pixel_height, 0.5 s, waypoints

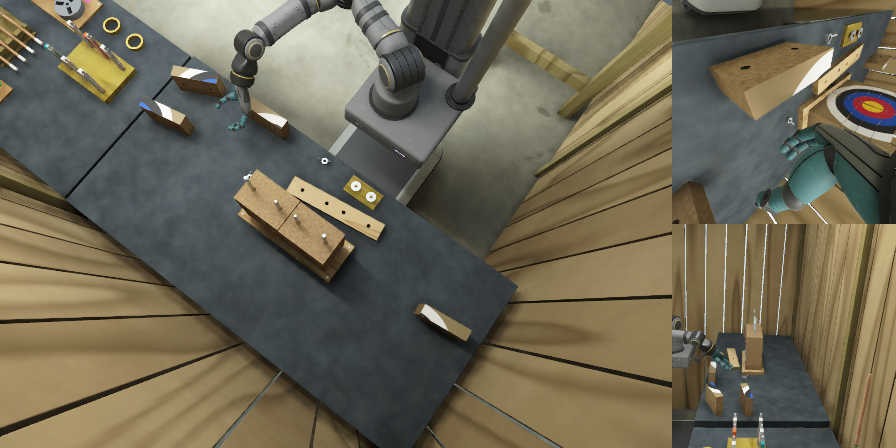R -308 1175 542, -80 52 -29, 54 42 -73, 54, tips 13 6 105, 18 73 105, 3 73 105. Base. Camera 1296, 0 98 19, 100 0 0

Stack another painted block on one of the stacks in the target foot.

R196078127473572451499t500500500i500501500 B500500500
